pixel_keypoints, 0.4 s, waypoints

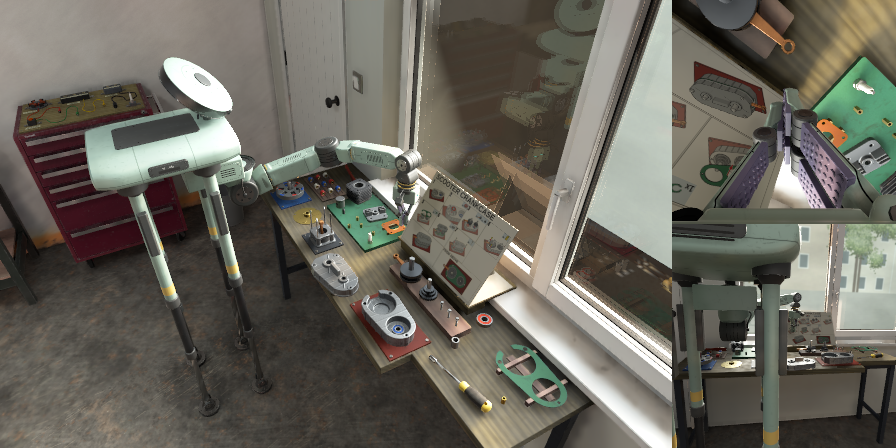R 251 -14 1721, 3 80 60, -89 -25 38, 0. Base. Camera 1209, -4 -80 -60

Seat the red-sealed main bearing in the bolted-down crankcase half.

R573459484575503482568498487 B500500500
